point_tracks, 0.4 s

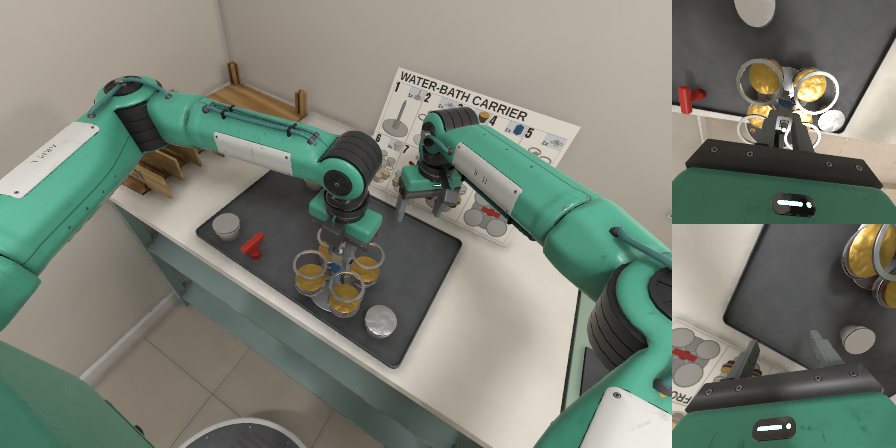R 178 -24 696, -5 63 78, -98 11 -15, 76. L 9 52 595, -5 63 77, 85 44 -30, 22. Base. Camera 628, 6 -63 -77
0: (433.4, 170.0, 0.603)
1: (437.9, 209.6, 0.704)
2: (396.2, 214.2, 0.689)
10: (344.5, 208.0, 0.502)
11: (349.5, 256.6, 0.588)
12: (330.3, 246.1, 0.601)
base: (0.000, 0.000, 0.000)

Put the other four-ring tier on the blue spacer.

0: (433.4, 170.1, 0.603)
1: (438.0, 209.6, 0.704)
2: (396.3, 214.3, 0.689)
10: (344.8, 207.8, 0.503)
11: (353.0, 258.2, 0.587)
12: (327.4, 244.2, 0.604)
